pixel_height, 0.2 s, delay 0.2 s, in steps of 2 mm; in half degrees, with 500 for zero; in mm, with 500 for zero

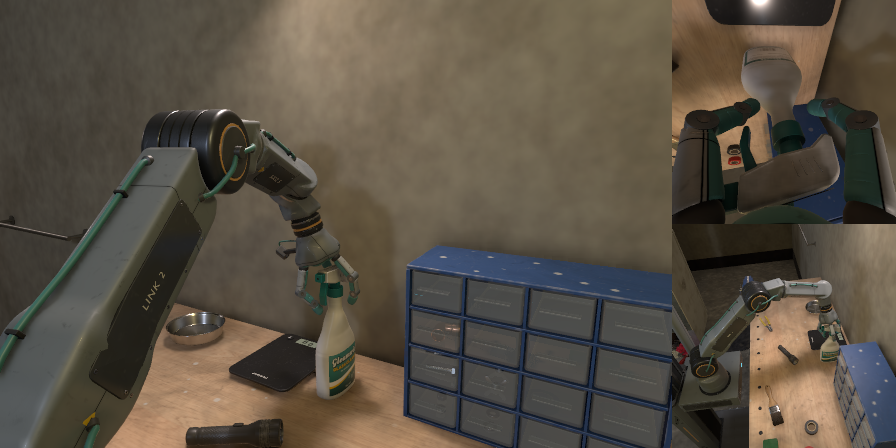R -6 331 853, 32 95 4, 83 -30 47, 61, tips 0 -39 147, 33 19 146, -33 19 146. Camera 1411, 0 20 98, 100 1 0

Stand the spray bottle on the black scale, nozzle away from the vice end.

R334298540500500500490t500507500i495497501m505497501
